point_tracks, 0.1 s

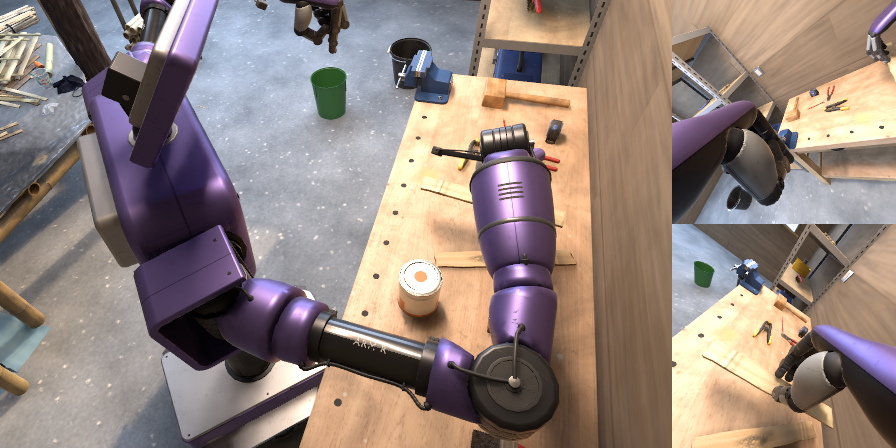R 409 -85 1199, 10 61 79, 48 -72 50, 23, tips 24 59 217, 37 104 220, 7 112 220, -22 102 213, -48 105 191. L -12 -556 1408, 25 57 78, -94 32 6, 0, tips 36 -76 141, 31 -80 217, 10 -76 130, -18 -71 116, -39 -68 105. Camera 1086, -8 -62 -78
0: (496.5, 158.6, 1.105)
1: (485.8, 196.6, 1.189)
2: (490.7, 185.6, 1.210)
3: (0.024, 0.059, 0.217)
4: (0.037, 0.104, 0.220)
5: (0.007, 0.112, 0.220)
6: (-0.022, 0.102, 0.213)
7: (-0.048, 0.105, 0.191)
10: (320.8, 9.1, 1.314)
11: (328.2, 46.5, 1.408)
12: (334.2, 44.2, 1.407)
13: (0.036, -0.076, 0.141)
14: (0.031, -0.080, 0.217)
15: (0.010, -0.076, 0.130)
16: (-0.018, -0.071, 0.116)
17: (-0.039, -0.068, 0.105)

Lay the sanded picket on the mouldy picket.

0: (504.4, 176.2, 1.102)
1: (493.9, 210.9, 1.191)
2: (495.5, 203.1, 1.205)
3: (0.029, 0.086, 0.209)
4: (0.036, 0.088, 0.215)
5: (0.007, 0.103, 0.216)
10: (320.9, 9.1, 1.314)
11: (328.2, 46.4, 1.408)
12: (334.2, 44.2, 1.407)
13: (0.036, -0.078, 0.140)
14: (0.030, -0.084, 0.218)
17: (-0.039, -0.068, 0.104)
